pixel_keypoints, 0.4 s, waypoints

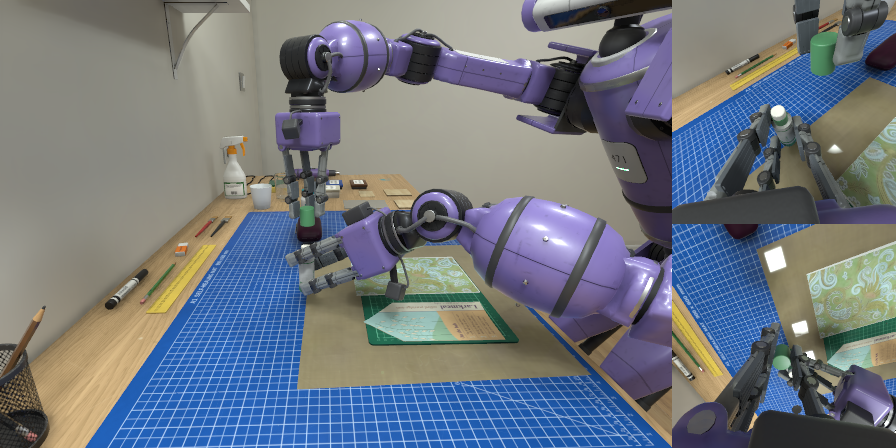R -46 -36 690, 1 95 31, 88 14 -46, 24. L -44 75 637, -76 35 55, 48 -28 83, 26. Camera 339, -1 -95 -31

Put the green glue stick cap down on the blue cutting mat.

R460389609455475600469478609 L493550447445577449431591456
